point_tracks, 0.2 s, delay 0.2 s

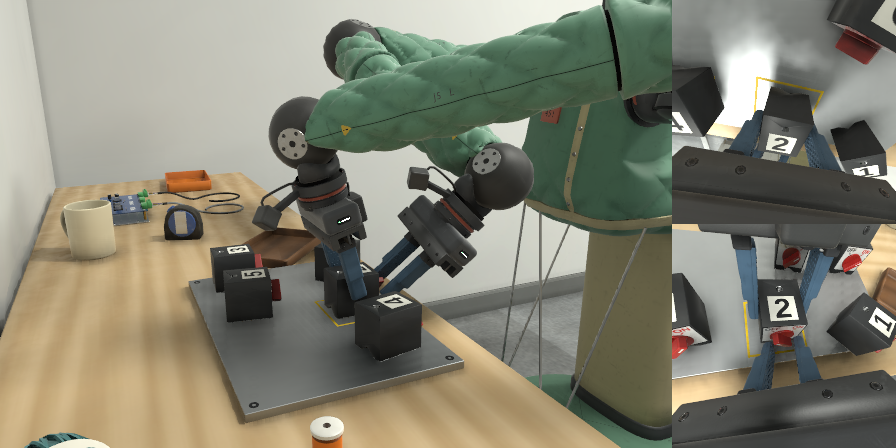R 68 80 774, -70 69 18, -36 -56 75, 26. L 16 77 753, 26 90 36, -37 -25 90, 50. Camera 1130, -2 -96 -27
0: (448.3, 221.5, 0.752)
1: (391.2, 291.8, 0.757)
2: (377.3, 270.7, 0.791)
10: (323.5, 198.9, 0.710)
11: (337.5, 271.8, 0.784)
12: (357.7, 289.5, 0.722)

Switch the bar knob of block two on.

0: (448.4, 221.8, 0.752)
1: (387.2, 286.0, 0.766)
2: (381.1, 276.8, 0.781)
10: (323.7, 198.9, 0.710)
11: (339.1, 273.0, 0.779)
12: (356.4, 288.1, 0.726)
